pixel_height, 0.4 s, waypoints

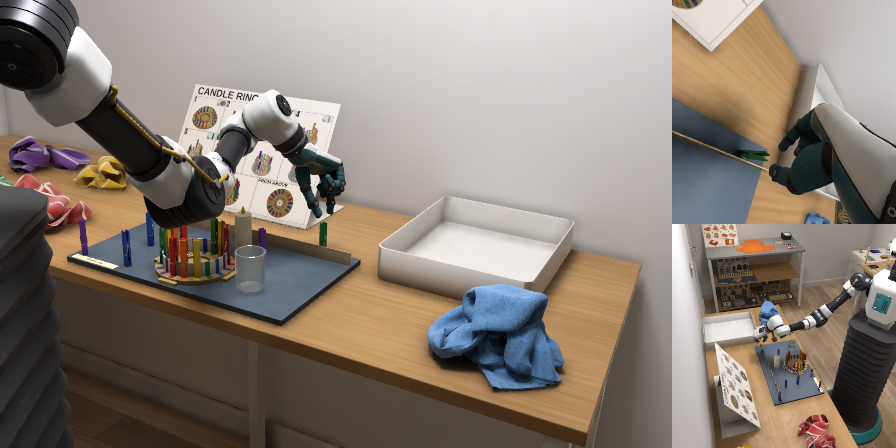R -8 470 1312, 25 92 -30, 65 7 76, 9, tips 15 29 124, 15 63 125, 7 43 74, -10 40 66, -22 39 59. Base. Camera 586, 1 36 93, 100 -3 0

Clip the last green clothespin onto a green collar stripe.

R322216100500500499499t500500499i500500500m500500499r500500500l500500500 B500500500
